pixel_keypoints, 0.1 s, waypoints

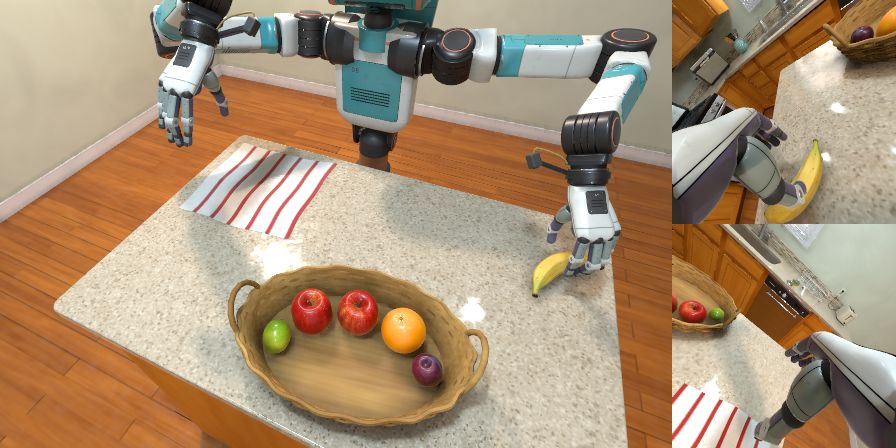R -241 -183 673, 1 69 72, -41 66 -63, 93, tips 15 -10 122, 21 103 119, 4 105 123, -13 105 119, -28 101 98. L 426 56 686, 1 69 72, -5 -72 69, 64, tips 15 -8 122, 21 -87 123, 4 -87 123, -13 -88 119, -28 -88 105. Camera 627, -1 -69 -72

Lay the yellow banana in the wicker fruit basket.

R349252500 L763459527718504523745553526t500499499i500500500m500500500r500500500l500500500
